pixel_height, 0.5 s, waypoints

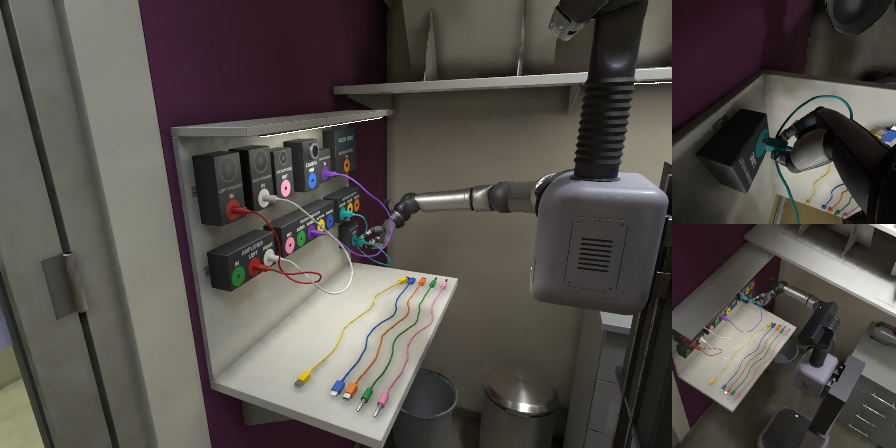R 63 432 1206, -96 4 -29, 6 100 -7, 1, tips 8 31 103, 13 50 105, 6 38 53, -8 36 47. Base. Camera 534, -1 30 96, 100 4 0

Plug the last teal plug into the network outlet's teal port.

R357238105496500496499t509535479i508463475m500500500r500500500 B500500500
